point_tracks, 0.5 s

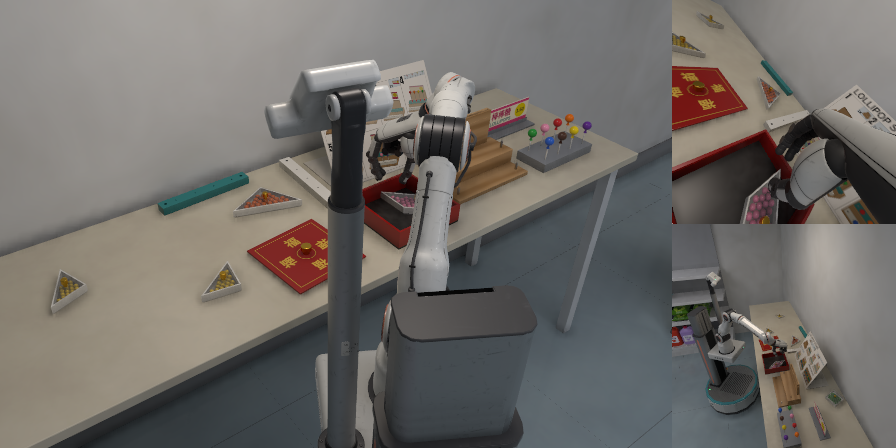R 152 -134 1777, -3 82 57, -91 -26 32, 42, tips 21 35 177, 34 98 178, 9 98 178, -14 57 93, -31 56 83. Base. Camera 1045, 1 -81 -58
0: (394.6, 134.0, 1.708)
1: (401.6, 176.3, 1.767)
2: (380.1, 170.9, 1.787)
3: (0.021, 0.035, 0.177)
4: (0.034, 0.098, 0.178)
5: (0.009, 0.098, 0.178)
6: (-0.014, 0.057, 0.093)
7: (-0.031, 0.056, 0.083)
base: (0.000, 0.000, 0.000)

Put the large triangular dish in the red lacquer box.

0: (346.1, 132.9, 1.709)
1: (355.0, 175.0, 1.769)
2: (334.1, 169.7, 1.789)
4: (0.034, 0.099, 0.178)
6: (-0.014, 0.057, 0.094)
7: (-0.030, 0.055, 0.085)
